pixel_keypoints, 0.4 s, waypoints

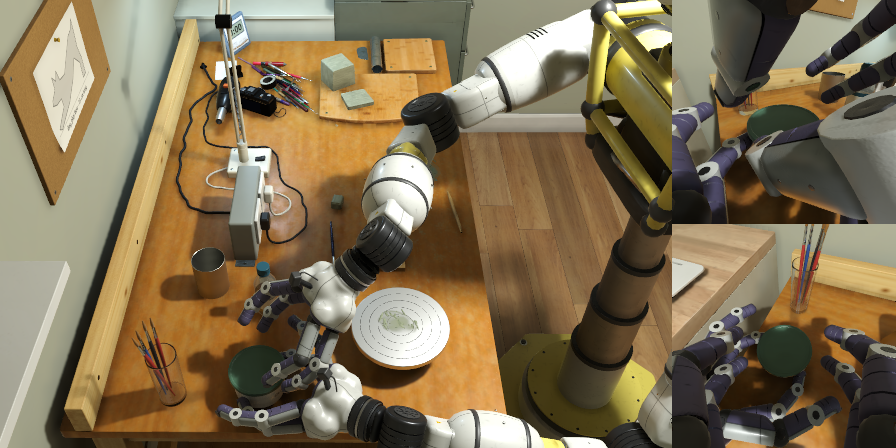R -141 262 1519, -70 66 27, -37 -66 66, 135, tips 29 -80 235, 29 80 235, -29 80 235, -29 -80 235. L -160 318 1554, -85 -25 46, 51 -62 60, 202, tips 29 132 223, 29 -125 224, -29 -63 235, -29 63 235. Camera 1387, -1 -70 -71

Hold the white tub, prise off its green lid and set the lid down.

R454656510428756508405666510t500500500i500500500m500500500r500500500 L471751500t500500500i500500500m500548488r500450488
